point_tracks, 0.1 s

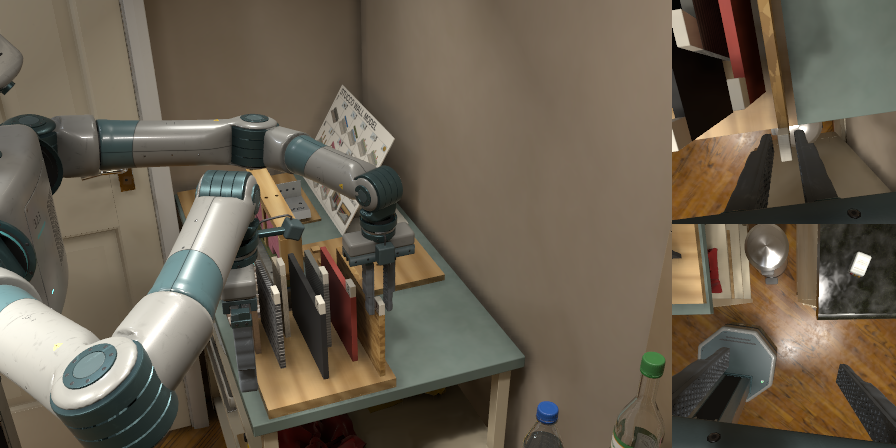R -133 188 1205, 3 86 51, 15 50 -85, 128. L 84 159 1603, 3 86 51, 95 -19 25, 26. Base. Camera 1146, -4 -86 -51
0: (237.1, 283.6, 1.144)
1: (242.1, 320.6, 1.268)
2: (247.9, 384.1, 1.141)
10: (377.6, 252.5, 1.542)
11: (388.8, 301.5, 1.609)
12: (367.0, 306.4, 1.597)
base: (0.000, 0.000, 0.000)

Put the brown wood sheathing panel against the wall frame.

0: (237.2, 283.6, 1.144)
1: (242.1, 320.7, 1.268)
2: (247.9, 384.2, 1.141)
10: (377.6, 252.3, 1.542)
11: (382.8, 302.7, 1.606)
12: (373.2, 304.8, 1.601)
